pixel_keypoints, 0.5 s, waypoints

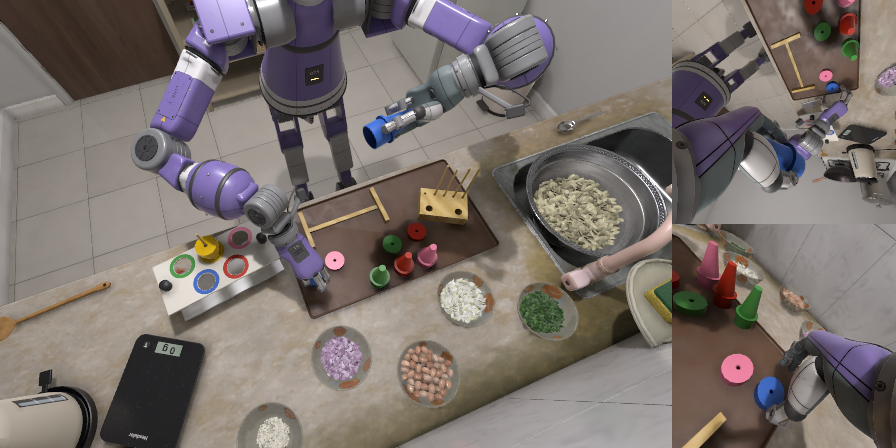R -59 113 833, 2 44 90, 64 69 -35, 64, tips 15 7 124, 24 86 125, 6 86 125, -10 41 66. L 80 -157 580, -88 46 -15, 19 4 -98, 33, tips 15 -22 124, 24 -70 125, 6 -71 125, -10 -43 56. Base. Camera 855, -2 -44 -90

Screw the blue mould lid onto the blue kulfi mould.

R471546520467554516485588521t500501500i500499500m500499500r500500500 L605318500550356513542364488t503470491i498515496m499515494r500500500 B500500500
